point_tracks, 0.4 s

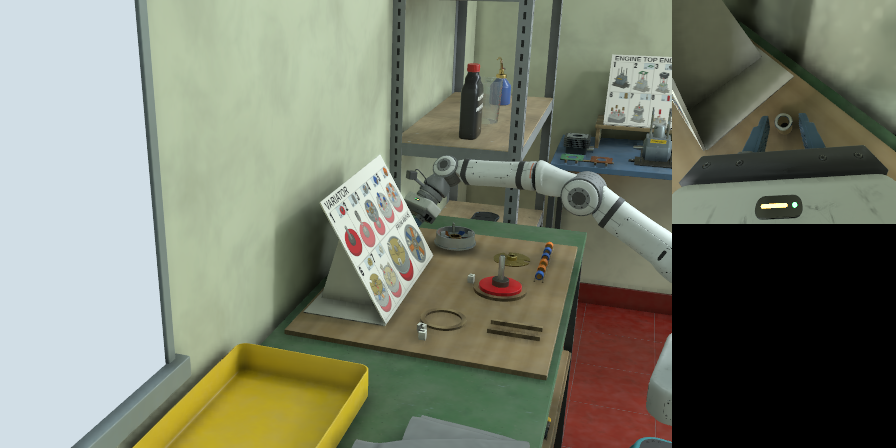R 171 30 2158, -61 78 -9, -49 -29 82, 42. Base. Camera 799, 0 -94 -34
0: (424.5, 199.5, 2.168)
1: (404.3, 237.4, 2.132)
2: (391.6, 230.5, 2.183)
base: (0.000, 0.000, 0.000)

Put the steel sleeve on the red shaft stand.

0: (423.5, 202.2, 2.169)
1: (403.3, 240.2, 2.133)
2: (390.7, 233.2, 2.184)
